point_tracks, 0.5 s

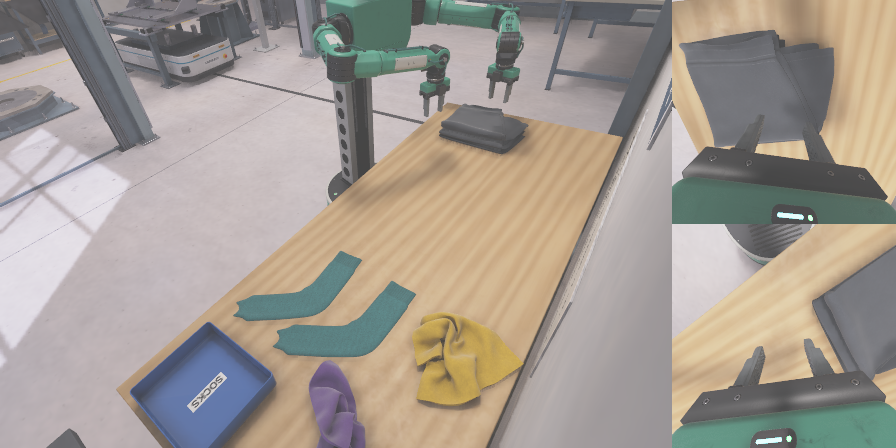R 389 -453 1468, 11 74 66, 87 -39 29, 58. L 659 -513 1489, 11 74 66, 59 48 -64, 58. Base. Camera 1646, -10 -74 -67
0: (434.3, 79.8, 1.388)
1: (424.5, 112.8, 1.456)
2: (440.0, 106.9, 1.479)
10: (503.2, 66.0, 1.410)
11: (506.1, 98.9, 1.464)
12: (489.2, 93.9, 1.514)
base: (0.000, 0.000, 0.000)

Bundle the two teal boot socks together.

0: (427.7, 82.8, 1.375)
1: (417.3, 115.1, 1.449)
2: (434.6, 110.8, 1.460)
10: (503.0, 68.6, 1.395)
11: (506.8, 100.4, 1.457)
12: (487.7, 97.9, 1.491)
